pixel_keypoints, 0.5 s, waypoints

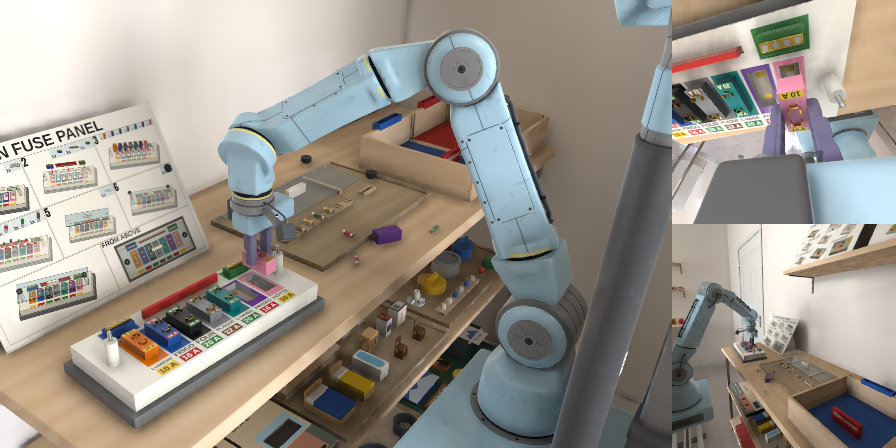R -135 53 1109, -4 89 46, 62 -34 70, 23. Base. Camera 677, 5 -88 -47

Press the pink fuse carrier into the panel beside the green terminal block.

R416466510413567517421560502 B500500500
